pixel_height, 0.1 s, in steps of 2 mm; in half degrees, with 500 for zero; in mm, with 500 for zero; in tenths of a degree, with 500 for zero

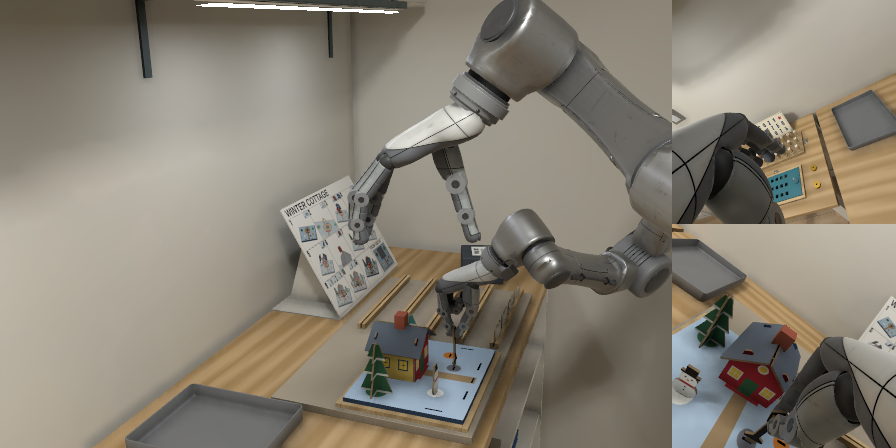R 207 552 1193, -6 100 3, -90 -7 43, 0, tips 17 42 134, 18 57 136, 7 48 72, -11 45 64. L 85 217 739, 0 100 0, 99 0 -13, 104, tips 9 10 133, 25 -112 135, 6 -113 135, -11 -113 131. Base. Camera 1465, -1 27 96, 100 3 0

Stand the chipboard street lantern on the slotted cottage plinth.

R453330455500501503500t500506498i501493498m500500500r500500500 L416228624 B500500500
